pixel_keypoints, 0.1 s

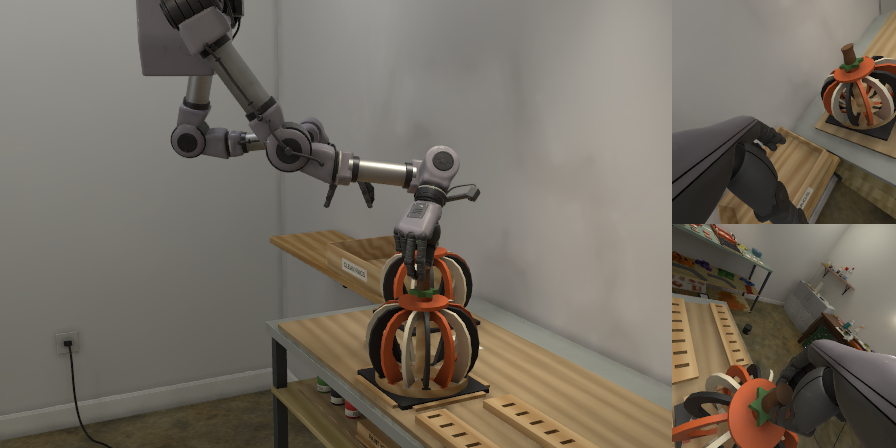R 173 95 1667, 0 98 21, -50 18 -85, 20, tips 14 30 124, 22 67 126, 5 63 125, -12 43 56, -28 41 51. L 34 -57 2311, 0 98 21, -100 1 -2, 96, tips 15 12 123, 26 -105 124, 5 -106 125, -16 -106 122, -40 -102 103. Base. Camera 697, 0 -98 -21

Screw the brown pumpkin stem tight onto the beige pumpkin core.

R589480499592567493582570506t504512497i500496499m500496498r500499501l500500500 L511403500490468500532467500
